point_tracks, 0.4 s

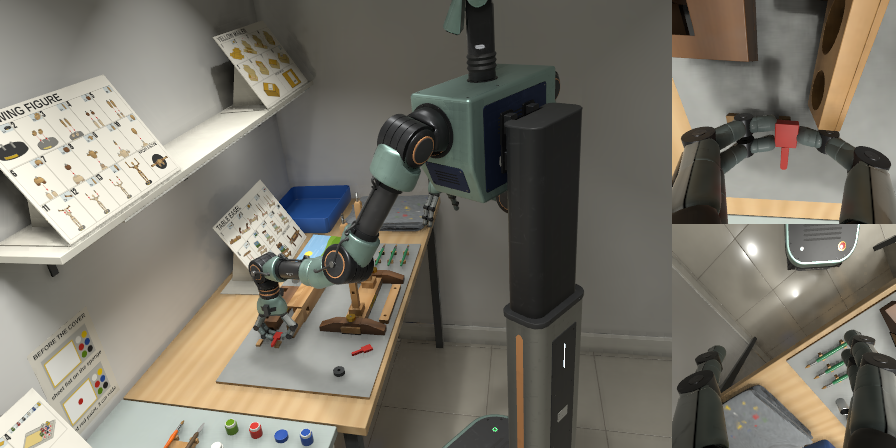R 365 -33 1901, 15 89 42, -77 37 -51, 126, tips 0 -75 146, 12 74 147, -12 74 147. L -171 337 1622, 11 92 37, 95 1 -32, 18, tips 0 20 129, 12 -15 131, -12 -15 130. Base. Camera 992, -15 -89 -42
0: (438.5, 181.0, 1.850)
1: (455.0, 205.7, 1.939)
2: (426.5, 221.2, 1.863)
3: (0.000, -0.075, 0.146)
4: (0.012, 0.074, 0.147)
5: (-0.012, 0.074, 0.147)
10: (270.5, 302.1, 1.578)
11: (282.7, 338.0, 1.616)
12: (271.0, 337.0, 1.628)
13: (0.000, 0.020, 0.129)
14: (0.012, -0.015, 0.131)
15: (-0.012, -0.015, 0.130)
base: (0.000, 0.000, 0.000)

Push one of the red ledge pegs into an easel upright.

0: (438.5, 181.1, 1.850)
1: (455.0, 205.7, 1.938)
2: (426.5, 221.2, 1.863)
10: (274.6, 286.3, 1.535)
11: (284.3, 323.7, 1.575)
12: (277.6, 322.3, 1.586)
13: (0.000, 0.016, 0.127)
14: (0.012, -0.010, 0.129)
15: (-0.012, -0.012, 0.129)
